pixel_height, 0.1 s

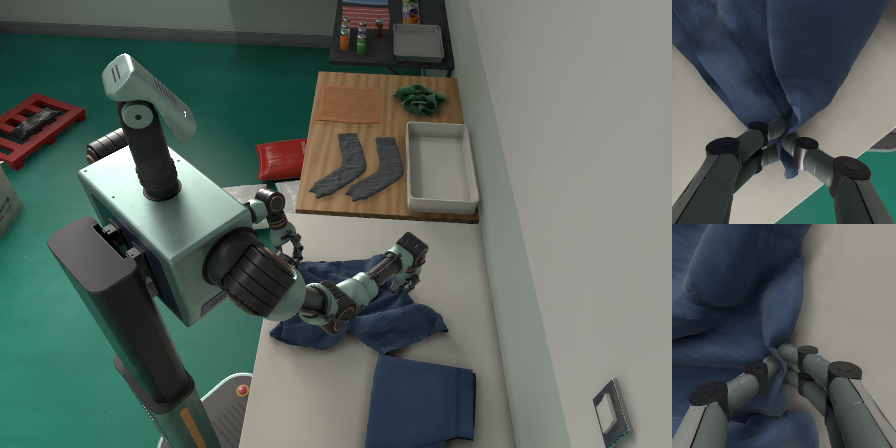R 223 1296 902, 4 99 14, 84 -11 53, 0, tips 0 -11 145, 12 2 146, -12 2 147. L -123 1304 1007, 26 93 -25, -69 0 -72, 0, tips 0 6 145, 12 -5 148, -12 -7 143. Base. Camera 1336, 1 74 67, 100 -1 0

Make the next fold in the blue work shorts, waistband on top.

R405288041501502500500t500529482i500477486m500476486 L292261033t500470480i500527483m500516492 B500500500
